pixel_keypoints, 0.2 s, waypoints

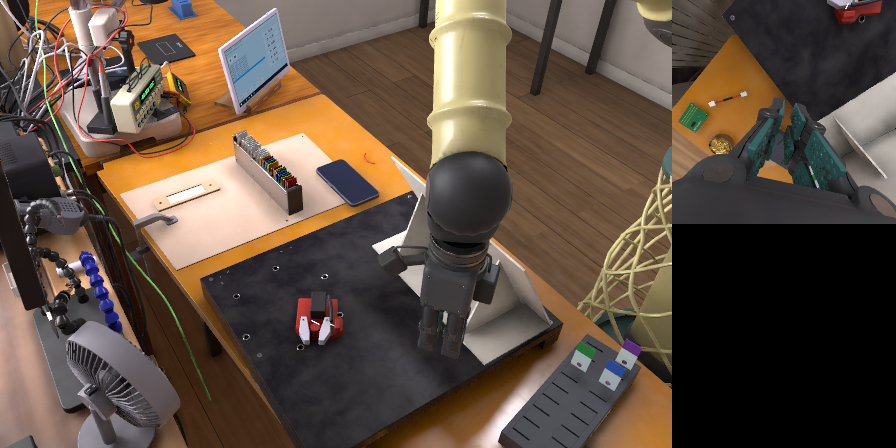R 134 140 784, 0 74 67, 38 -62 69, 12. Base. Camera 824, -1 -74 -67

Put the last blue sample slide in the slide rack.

R651604464631717468639687468 B500500500
